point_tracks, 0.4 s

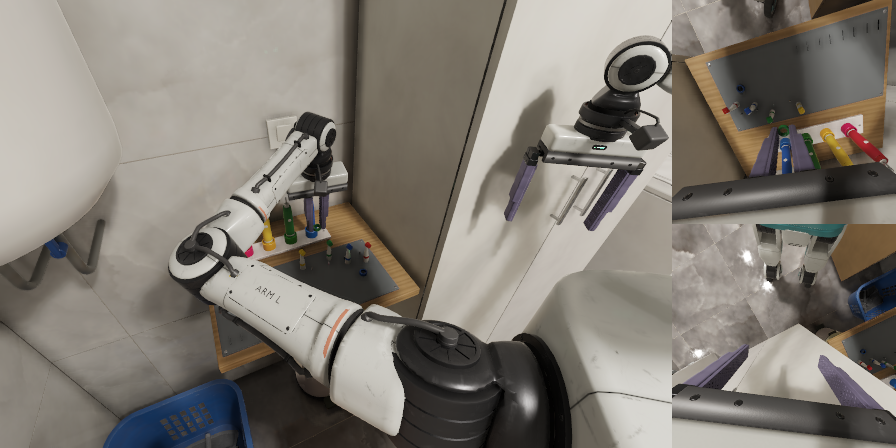R 397 -12 577, 0 77 64, -98 -13 16, 128. L -48 0 768, -4 65 75, -95 20 -22, 20. Base. Camera 631, 0 -77 -64
0: (581.6, 158.0, 0.500)
1: (593.4, 221.4, 0.565)
2: (506.5, 211.5, 0.589)
10: (315.0, 186.9, 0.678)
11: (307.6, 224.6, 0.764)
12: (323.1, 221.4, 0.773)
base: (0.000, 0.000, 0.000)

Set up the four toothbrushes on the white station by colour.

0: (581.6, 157.9, 0.500)
1: (593.5, 221.4, 0.565)
2: (506.5, 211.4, 0.589)
10: (287.4, 156.7, 0.700)
11: (283.8, 196.8, 0.785)
12: (295.9, 194.0, 0.795)
